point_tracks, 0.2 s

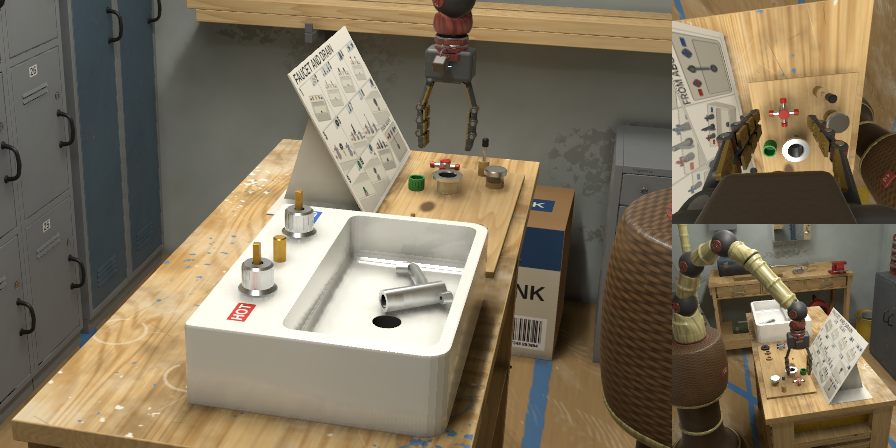R 215 -166 2184, -2 93 36, 95 12 -27, 76. Base. Camera 1606, 2 -93 -37
0: (448.7, 77.6, 2.141)
1: (421.4, 135.3, 2.197)
2: (469.7, 140.4, 2.171)
base: (0.000, 0.000, 0.000)

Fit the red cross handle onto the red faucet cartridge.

0: (448.8, 80.8, 2.145)
1: (421.5, 138.1, 2.202)
2: (469.7, 143.3, 2.176)
